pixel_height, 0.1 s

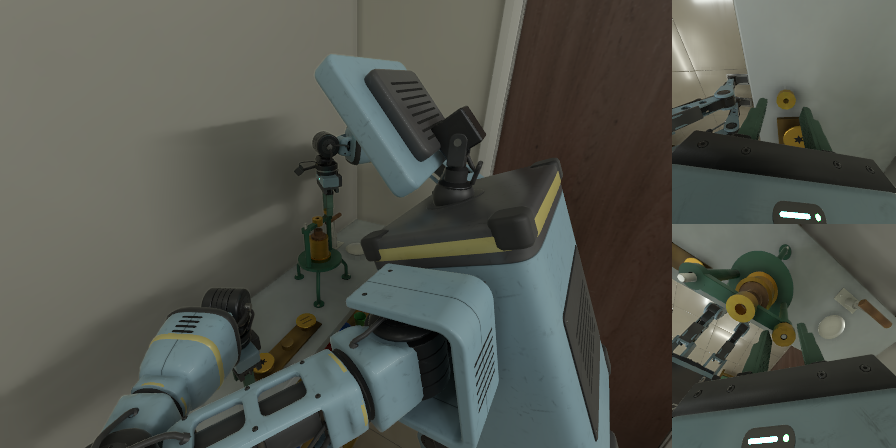R -36 373 904, 0 100 0, -25 -1 97, 37. L -216 582 443, 0 100 0, -67 0 74, 46. Base. Camera 636, -1 43 90, 100 3 0

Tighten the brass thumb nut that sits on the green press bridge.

R327208263500444500500 L243381054 B500500500
